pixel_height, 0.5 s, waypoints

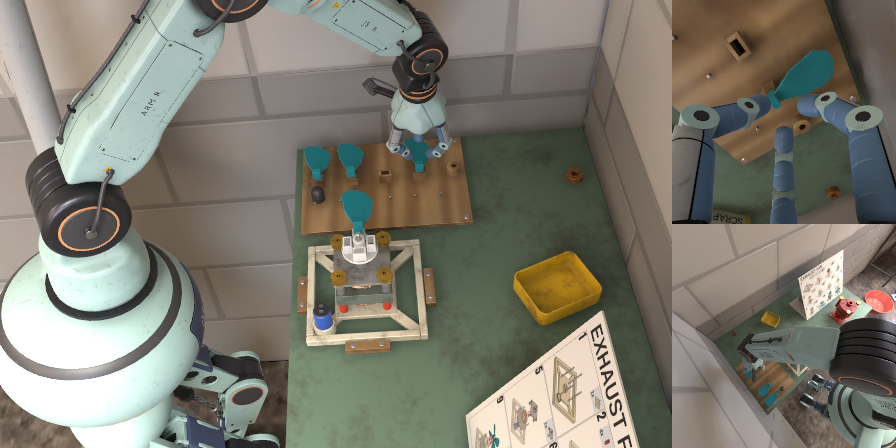R 47 961 966, 0 99 15, 87 -7 48, 27, tips 0 -22 146, 19 11 146, -18 11 147. Base. Camera 1035, -8 77 64, 99 10 0

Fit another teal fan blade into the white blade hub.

R418159041501498499501t500500500i500500500m500500500 B500500500
